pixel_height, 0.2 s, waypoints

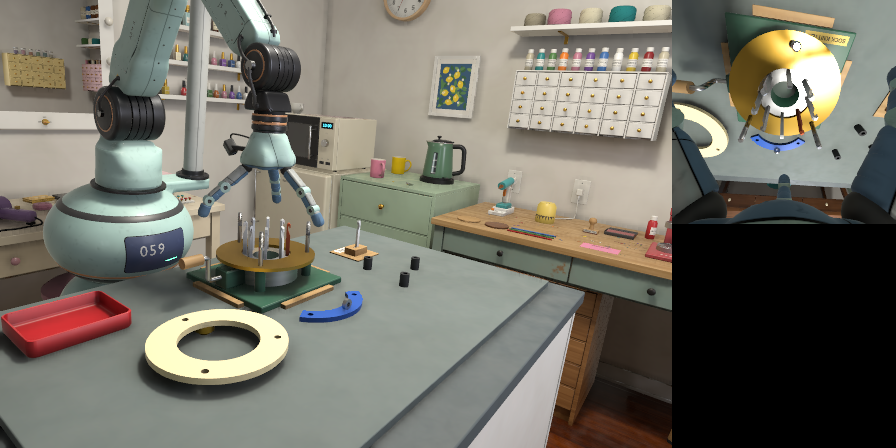R -108 202 797, 1 100 0, 88 0 47, 142, tips 0 -109 127, 93 54 130, -94 55 130. Base. Camera 334, 2 25 97, 100 -7 0

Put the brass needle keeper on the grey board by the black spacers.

R265230107500500500500t500501500i502501498m499500498 B500500500
